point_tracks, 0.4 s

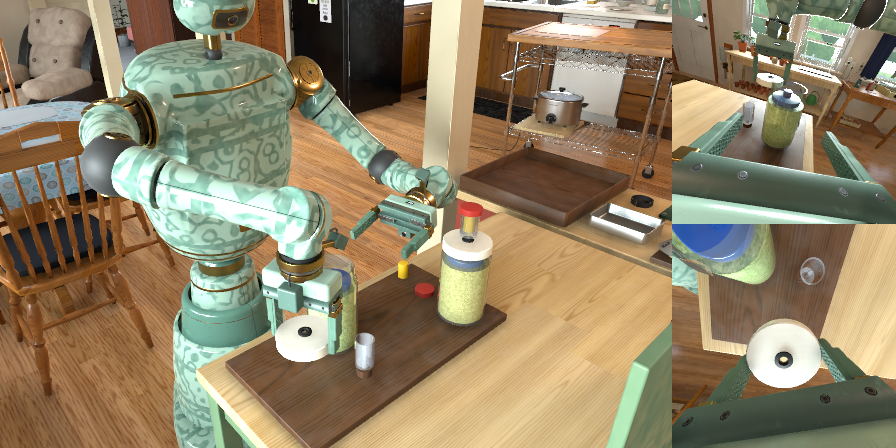R -48 174 851, 2 88 47, 90 19 -39, 89. L 86 34 1059, -62 54 -56, -77 -29 57, 110. Base. Camera 701, -2 -88 -47
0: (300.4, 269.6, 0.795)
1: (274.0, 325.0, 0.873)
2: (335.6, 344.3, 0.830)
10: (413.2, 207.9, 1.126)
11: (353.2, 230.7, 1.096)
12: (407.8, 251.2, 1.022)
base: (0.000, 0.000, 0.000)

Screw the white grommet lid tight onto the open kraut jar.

0: (309.7, 213.1, 0.802)
1: (280.5, 283.2, 0.855)
2: (343.7, 278.7, 0.864)
10: (395.5, 237.8, 1.109)
11: (334.1, 261.9, 1.079)
12: (388.3, 285.0, 1.004)
